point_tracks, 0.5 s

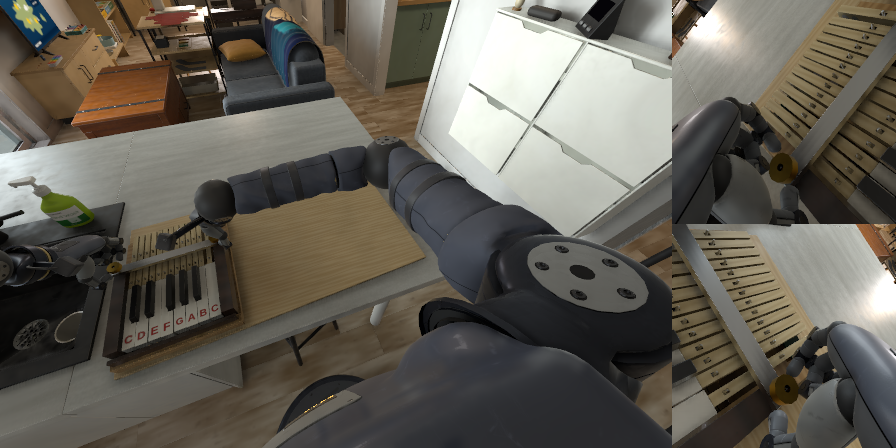R -294 38 620, 1 61 79, -78 -48 39, 21, tips 17 22 107, 17 71 108, 6 44 73, -10 41 64, -22 39 56. L -500 105 566, 0 62 78, 2 78 -62, 21, tips 17 -22 106, 17 -72 108, 7 -44 73, -10 -40 64, -22 -40 57. Base. Camera 1497, 0 -62 -79
0: (195.0, 206.3, 0.525)
1: (222.0, 242.5, 0.612)
2: (212.2, 234.2, 0.628)
3: (0.017, 0.022, 0.107)
4: (0.017, 0.071, 0.108)
5: (0.006, 0.044, 0.073)
6: (-0.010, 0.041, 0.064)
7: (-0.022, 0.039, 0.056)
10: (71.9, 238.8, 0.472)
11: (110.7, 277.1, 0.554)
12: (120.1, 261.0, 0.579)
13: (0.017, -0.022, 0.106)
14: (0.017, -0.072, 0.108)
15: (0.007, -0.044, 0.073)
16: (-0.010, -0.040, 0.064)
17: (-0.022, -0.040, 0.057)
base: (0.000, 0.000, 0.000)

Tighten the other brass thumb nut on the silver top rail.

0: (194.2, 205.7, 0.525)
1: (224.2, 237.1, 0.621)
2: (207.5, 238.9, 0.618)
4: (0.016, 0.071, 0.108)
5: (0.006, 0.044, 0.074)
6: (-0.010, 0.041, 0.065)
7: (-0.021, 0.039, 0.059)
10: (71.1, 239.8, 0.471)
11: (118.8, 275.1, 0.557)
12: (111.9, 264.4, 0.573)
13: (0.017, -0.023, 0.106)
14: (0.016, -0.071, 0.108)
15: (0.007, -0.043, 0.074)
16: (-0.010, -0.040, 0.066)
17: (-0.021, -0.040, 0.059)
